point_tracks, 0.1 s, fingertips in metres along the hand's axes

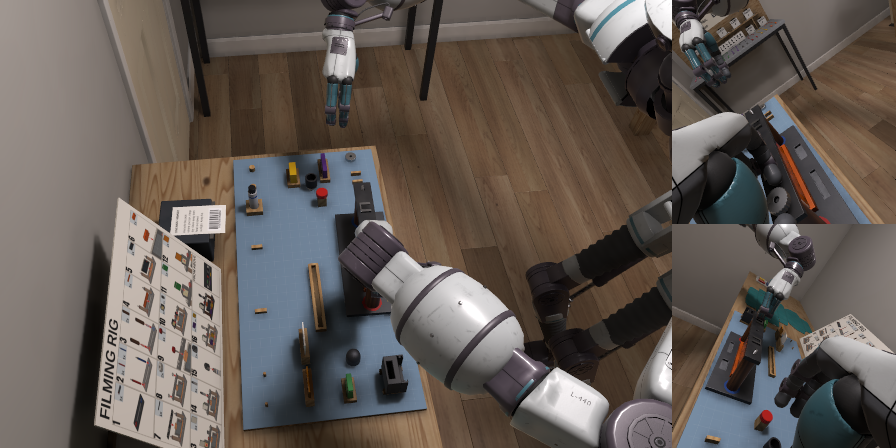R 10 -251 1429, -5 76 65, -16 64 -76, 48, tips 21 24 153, 33 93 155, 9 93 155. L 75 92 1234, 0 61 80, 3 80 -61, 20, tips 24 -29 133, 25 -85 135, 9 -54 88. Base. Camera 1167, 1 -61 -79
0: (342.3, 59.2, 1.351)
1: (341.6, 101.8, 1.455)
2: (337.0, 117.3, 1.403)
3 thumb: (0.021, 0.024, 0.153)
4 index: (0.033, 0.093, 0.155)
5 middle: (0.009, 0.093, 0.155)
10: (377.4, 233.7, 1.139)
11: (374.7, 279.8, 1.222)
12: (373.3, 262.2, 1.246)
13 thumb: (0.024, -0.029, 0.133)
14 index: (0.025, -0.085, 0.135)
15 middle: (0.009, -0.054, 0.088)
base: (0.000, 0.000, 0.000)

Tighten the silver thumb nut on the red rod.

0: (342.1, 59.2, 1.351)
1: (341.5, 101.7, 1.455)
2: (336.8, 117.3, 1.403)
10: (378.0, 228.9, 1.128)
11: (375.2, 275.5, 1.212)
12: (373.8, 258.3, 1.235)
13 thumb: (0.024, -0.030, 0.133)
15 middle: (0.009, -0.054, 0.092)
